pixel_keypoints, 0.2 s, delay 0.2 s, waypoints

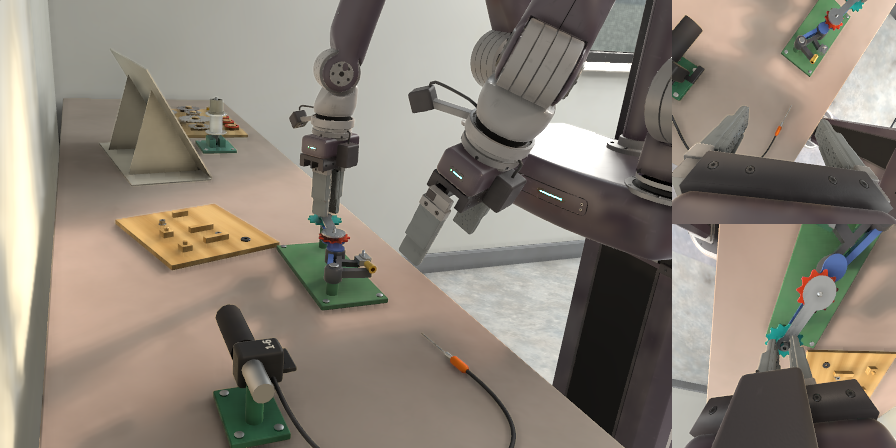R -17 -29 1057, -8 94 34, -61 22 -76, 18. L 120 11 717, -29 70 65, 69 -32 65, 94. Base. Camera 419, 7 -94 -34

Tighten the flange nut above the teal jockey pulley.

R495368500493470494486474506 L650391500 B500500500
